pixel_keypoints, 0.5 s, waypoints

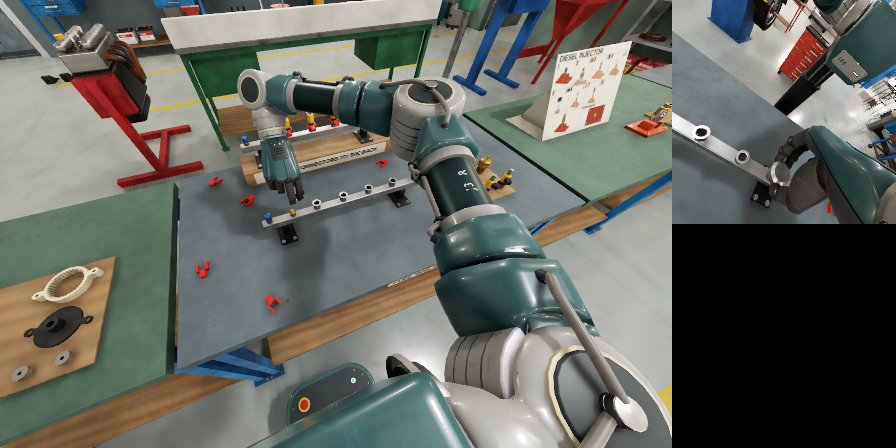R -107 -80 564, -3 55 83, 32 79 -51, 26, tips 15 23 124, 24 64 125, 5 64 125, -10 43 56, -22 42 51. Base. Camera 552, 0 -59 -80

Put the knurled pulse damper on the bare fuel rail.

R445404522452457506457468519t503527492i497484494m500488495r500500500l501499501 B500500500
